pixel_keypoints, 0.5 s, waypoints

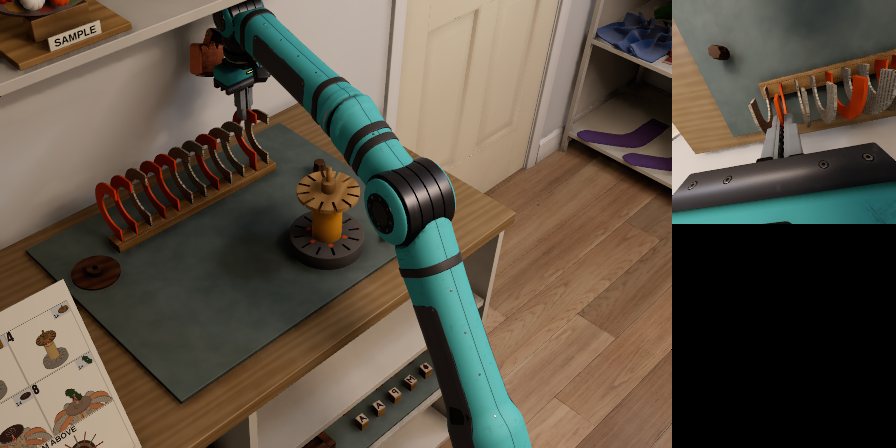R -191 -232 1812, -2 76 65, -72 44 -54, 3. Base. Camera 1176, 3 -76 -65

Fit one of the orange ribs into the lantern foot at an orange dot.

R446278465450355464442356469 B500500500
